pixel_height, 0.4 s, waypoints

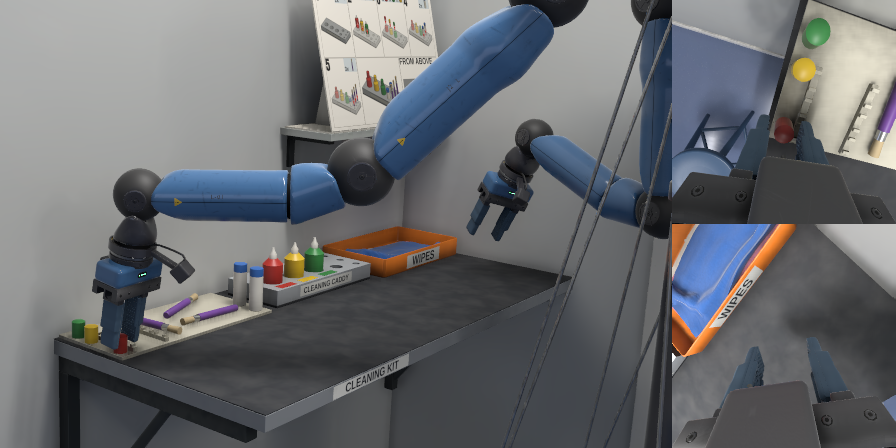R 329 420 1986, -33 91 26, 92 24 31, 50. L -302 484 1407, -14 99 9, 52 0 86, 33. Base. Camera 517, 1 21 98, 100 -5 0

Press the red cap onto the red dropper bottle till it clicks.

R484229097 L120334033500500500467 B500500500
